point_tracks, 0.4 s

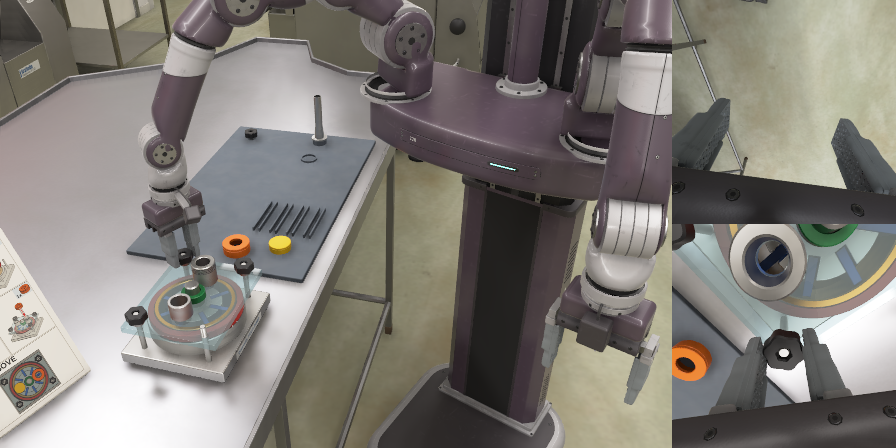R -280 55 1218, 3 82 56, -70 43 -58, 35. L 320 186 839, 3 82 57, 79 32 -52, 94. Base. Camera 1630, -3 -83 -56
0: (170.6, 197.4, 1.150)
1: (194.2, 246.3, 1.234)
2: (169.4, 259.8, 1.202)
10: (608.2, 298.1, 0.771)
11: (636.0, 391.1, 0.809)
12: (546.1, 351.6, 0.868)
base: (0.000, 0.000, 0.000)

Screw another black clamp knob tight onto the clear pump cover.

0: (170.2, 197.6, 1.150)
1: (186.8, 251.6, 1.221)
2: (176.2, 254.9, 1.214)
10: (608.1, 298.1, 0.771)
11: (636.0, 391.1, 0.809)
12: (546.0, 351.7, 0.868)
